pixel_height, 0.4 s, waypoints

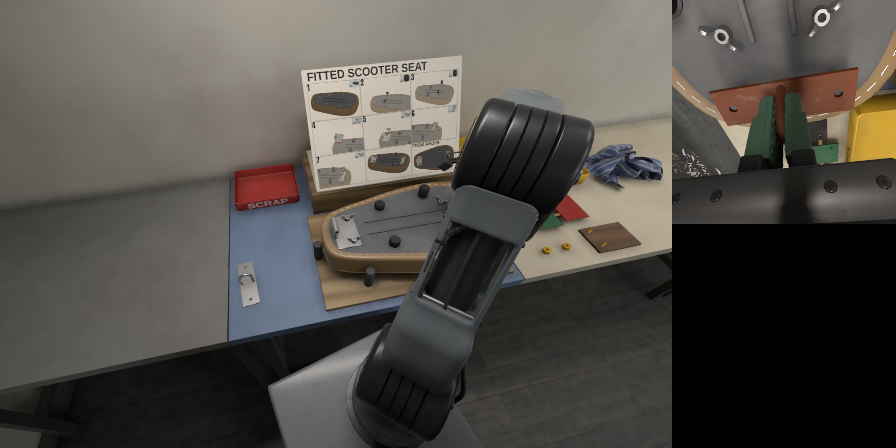R 330 499 511, 0 100 0, -21 0 98, 7. Base. Camera 647, 0 77 64, 100 0 0

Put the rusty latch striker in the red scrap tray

R447184178499520500493 B500500500
